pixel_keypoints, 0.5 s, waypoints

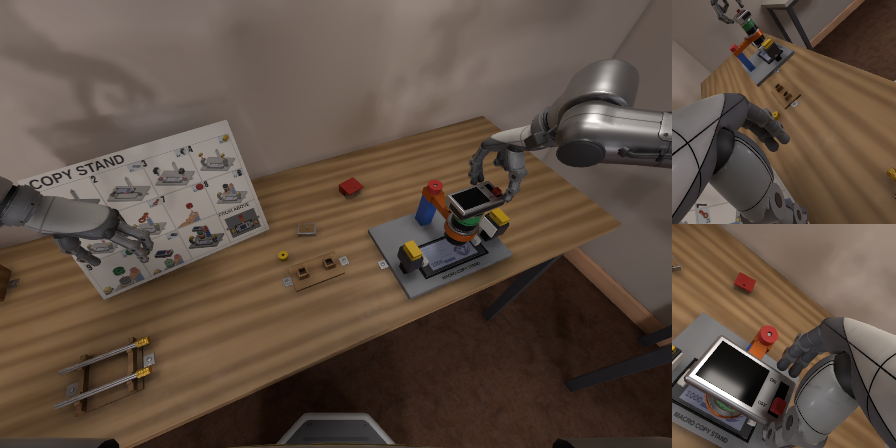R 321 -77 624, 8 76 65, -37 -58 72, 61, tips 12 13 134, 25 90 135, 7 91 135, -11 43 71. L -413 64 575, 0 62 78, -97 18 -14, 72, tips 11 -7 134, 25 -95 136, 7 -95 135, -11 -43 71. Base. Head 0 52. Camera 679, 0 -62 -79

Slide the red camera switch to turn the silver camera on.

R667356511665451513642430495t501507500i500490500m500488500r500500500 L240489500255556500310542501t500500500i500500500m500499501r500500499 B500500500
